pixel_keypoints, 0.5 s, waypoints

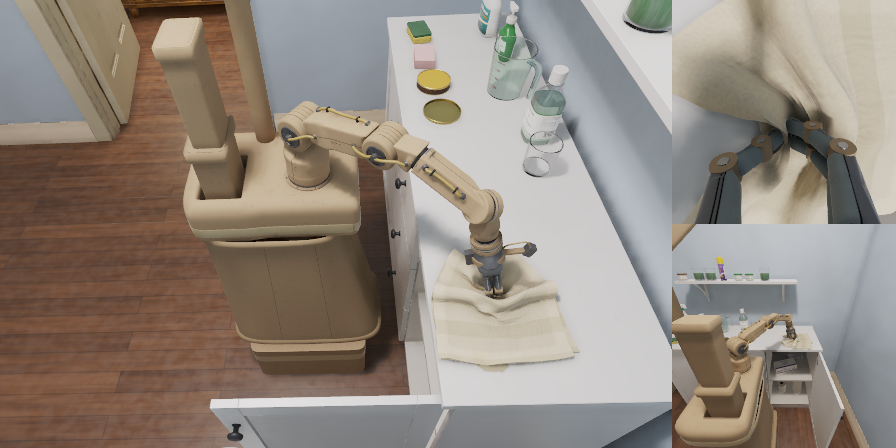R 330 134 977, 29 73 62, -8 66 -74, 2, tips 0 -7 119, 10 8 121, -10 11 122. Camera 1749, -4 -61 -79

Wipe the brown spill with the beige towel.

R646555484656613472658622476t500519489i500484492m500482492
